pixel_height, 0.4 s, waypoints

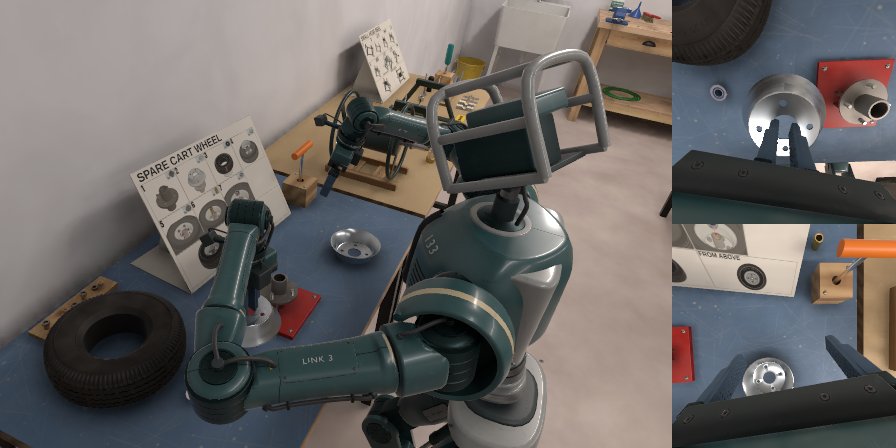R 50 658 1178, -27 94 20, 21 -14 97, 110. L -101 713 741, 1 100 0, 62 -1 78, 15. Base. Camera 844, 6 56 83, 100 -10 0

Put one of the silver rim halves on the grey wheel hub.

R330177185500500500500 L239289144500501501517 B500500500
